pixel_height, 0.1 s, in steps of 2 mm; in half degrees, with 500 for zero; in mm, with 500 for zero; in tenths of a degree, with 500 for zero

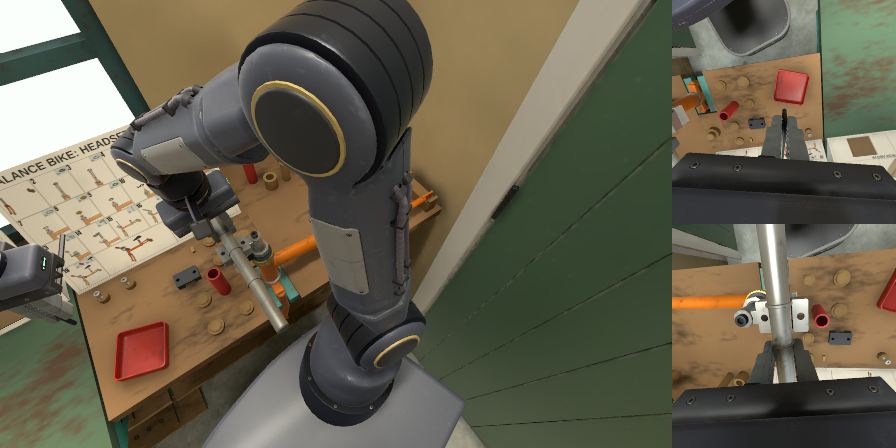R -210 507 319, 9 99 8, -81 12 -58, 21. L -379 431 141, 0 100 0, -93 0 -36, 5. Base. Camera 1512, 0 83 55, 100 0 0

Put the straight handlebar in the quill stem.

R222231500500500500488 L056311540500500500495 B500500500
